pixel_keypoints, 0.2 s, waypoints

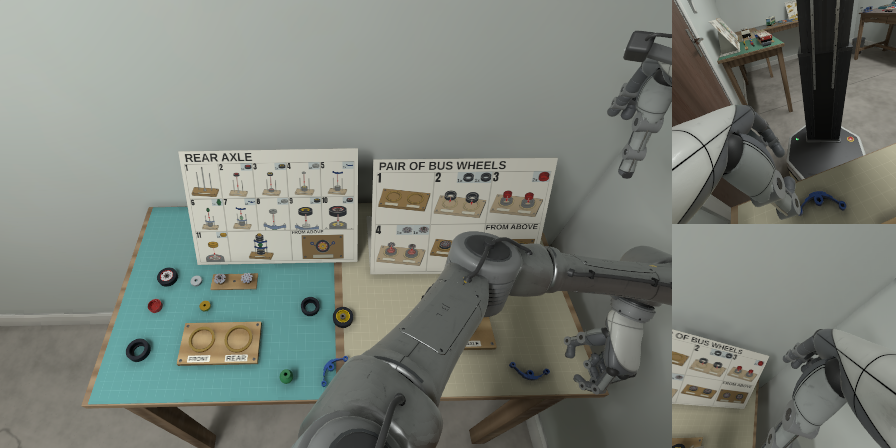R 377 -116 527, 1 60 80, 40 -73 55, 104, tips 9 -10 133, 25 112 135, 7 113 135, -11 113 131. L 461 279 782, -38 55 75, -3 -81 58, 16, tips 16 -28 122, 17 -74 123, 7 -47 80, -11 -44 72. Base. Camera 908, -1 -60 -80

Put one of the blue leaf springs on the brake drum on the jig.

R844238500783413500783327500 L779700523725702531728734529t500500500i500500500m500499500r500500499 B500500500
